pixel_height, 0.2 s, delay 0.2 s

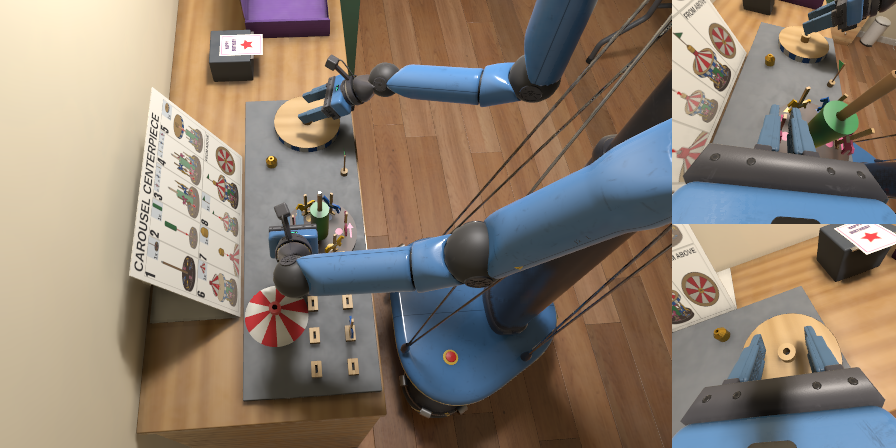R -46 1009 860, -81 58 11, 14 0 99, 56. L -67 982 530, -7 56 83, 100 0 8, 16. Base. Camera 1090, 2 88 47, 100 -3 0

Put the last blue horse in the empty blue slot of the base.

R306106082 L292219114 B500500500
